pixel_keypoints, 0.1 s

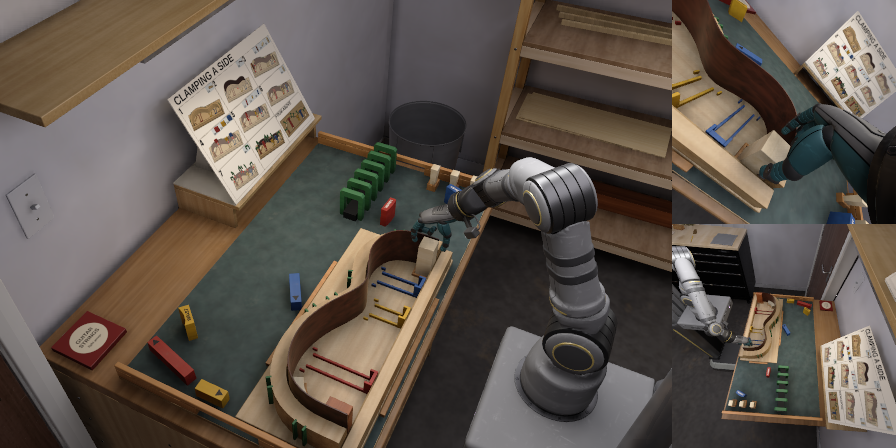R 209 41 1372, -2 74 68, -90 -31 31, 36, tips 13 6 105, 13 73 106, 5 36 62. Base. Camera 1105, 1 -72 -69

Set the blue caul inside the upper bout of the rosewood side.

R601446489608515490581501492t500494500i500505500m500500500 B500500500
